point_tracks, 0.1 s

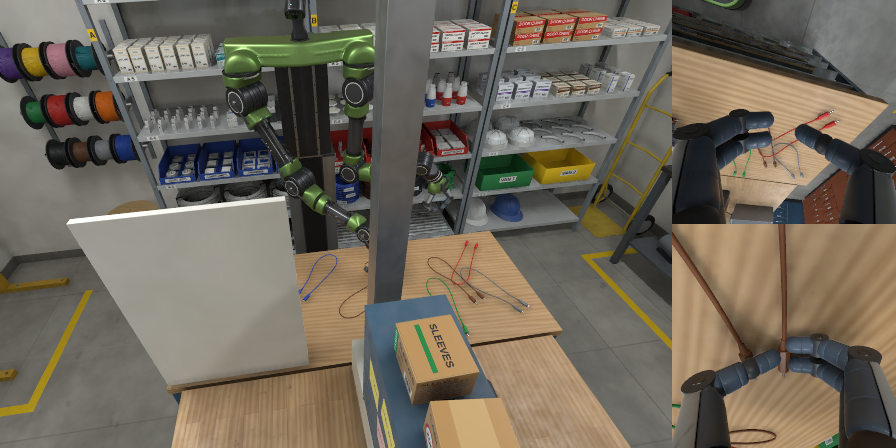R 194 221 1494, 13 71 69, -60 -50 62, 5, tips 0 -12 127, 12 10 130, -12 10 130. L 440 -58 1586, 10 89 44, 95 -22 22, 21, tips 0 20 130, 12 -18 130, -12 -19 130. Base. Camera 1113, -3 -78 -63
0: (381.6, 258.3, 1.411)
1: (384.8, 279.2, 1.486)
2: (380.6, 275.6, 1.502)
3: (0.000, -0.012, 0.127)
4: (0.012, 0.010, 0.130)
5: (-0.012, 0.010, 0.130)
10: (437.4, 183.3, 1.533)
11: (441.1, 208.5, 1.591)
12: (432.6, 210.4, 1.582)
13: (0.000, 0.020, 0.130)
14: (0.012, -0.018, 0.130)
15: (-0.012, -0.019, 0.130)
base: (0.000, 0.000, 0.000)

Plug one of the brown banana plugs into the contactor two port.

0: (381.7, 252.5, 1.392)
1: (384.4, 273.6, 1.469)
2: (381.0, 270.7, 1.482)
3: (0.000, -0.004, 0.123)
4: (0.012, 0.004, 0.126)
5: (-0.012, 0.003, 0.127)
10: (437.3, 183.3, 1.534)
11: (441.1, 208.4, 1.591)
12: (432.6, 210.4, 1.582)
15: (-0.012, -0.019, 0.131)
